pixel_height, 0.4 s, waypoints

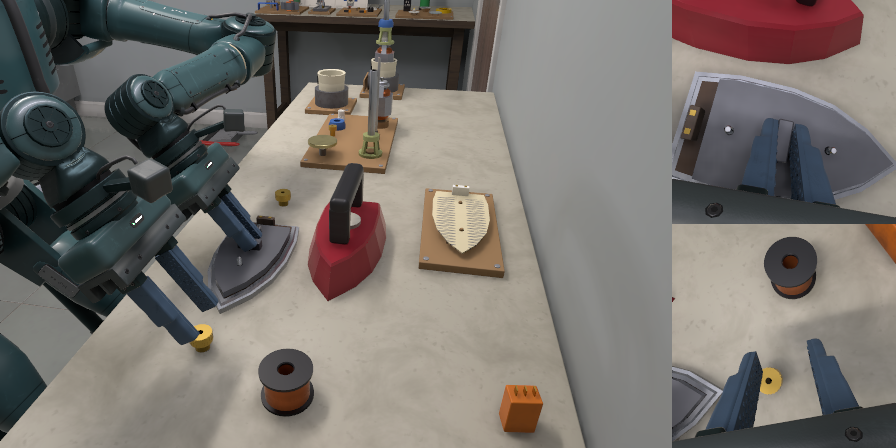R -139 331 381, 53 84 -10, -19 1 -98, 38. L -116 363 571, 57 81 -11, -18 0 -98, 12. Base. Camera 401, 0 51 86, 100 0 0

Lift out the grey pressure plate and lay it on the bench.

R193313069500500500500 L250198091500500500489
